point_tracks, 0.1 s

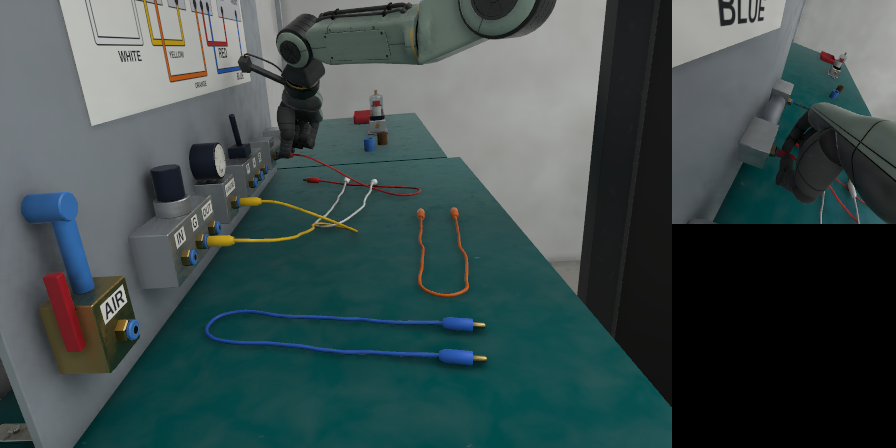R -104 -135 992, -21 93 31, 15 -29 95, 0, tips 19 46 127, 24 69 131, 8 54 76, -14 52 68. Base. Camera 280, -8 -94 -34
0: (295.5, 100.3, 0.955)
1: (283.7, 159.1, 0.983)
2: (286.1, 157.6, 1.002)
3: (0.019, 0.046, 0.127)
4: (0.024, 0.069, 0.131)
5: (0.008, 0.054, 0.076)
6: (-0.014, 0.052, 0.068)
base: (0.000, 0.000, 0.000)

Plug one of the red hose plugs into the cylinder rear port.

0: (293.3, 99.5, 0.953)
1: (281.7, 158.4, 0.982)
2: (284.1, 156.9, 1.000)
3: (0.019, 0.045, 0.127)
4: (0.024, 0.070, 0.131)
5: (0.008, 0.054, 0.075)
